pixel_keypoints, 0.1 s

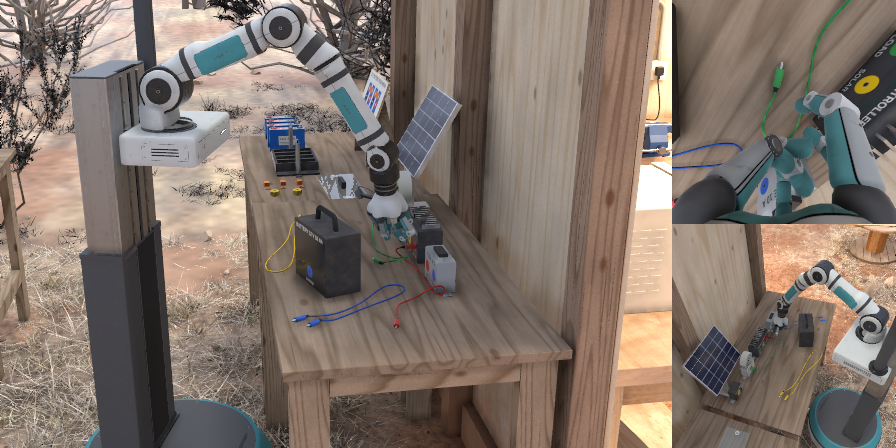R 146 46 2321, 11 88 46, 99 -4 -16, 46, tips 0 32 90, 33 -11 147, 20 28 147, -16 22 108, 18 6 106. Base. Camera 897, -1 -94 -33

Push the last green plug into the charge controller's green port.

R546462503544522503563522497t500496510i500500501m500500500r500500500l505502485 B500500500
